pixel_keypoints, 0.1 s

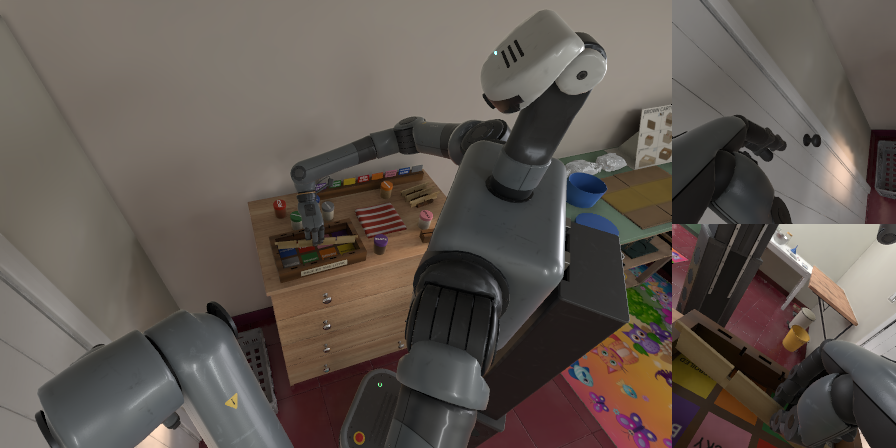R -64 51 1128, 0 75 67, 23 65 -73, 0, tips 17 41 123, 24 55 124, 6 54 124, -13 35 64. L -255 218 426, -2 70 72, 89 33 -30, 96, tips 17 13 122, 29 -106 123, 6 -107 125, -18 -107 121. Base. Camera 920, 2 -70 -72

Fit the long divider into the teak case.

R479482504480520504481526504t504522491i499488496m500490495r500500500 L252696500 B500500500
